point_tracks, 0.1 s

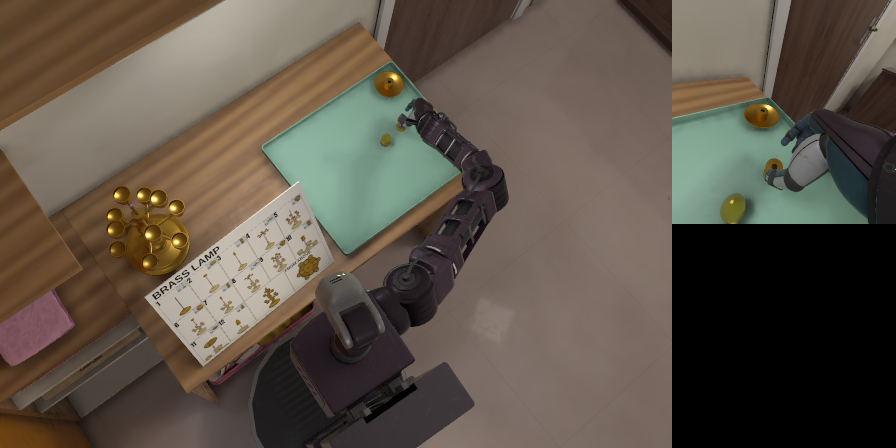R 187 -289 1808, -45 14 88, 35 -88 32, 24, tips 13 14 104, 13 64 105, 5 37 63, -8 34 56, -18 33 50. Base. Camera 1688, 6 -31 -95
0: (430.2, 102.3, 1.703)
1: (401.8, 122.2, 1.801)
2: (406.9, 108.8, 1.815)
3: (0.013, 0.014, 0.104)
4: (0.013, 0.064, 0.105)
5: (0.005, 0.037, 0.063)
6: (-0.008, 0.034, 0.056)
7: (-0.018, 0.033, 0.050)
base: (0.000, 0.000, 0.000)

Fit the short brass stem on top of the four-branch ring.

0: (429.7, 105.2, 1.720)
1: (401.6, 124.4, 1.819)
2: (406.9, 111.1, 1.833)
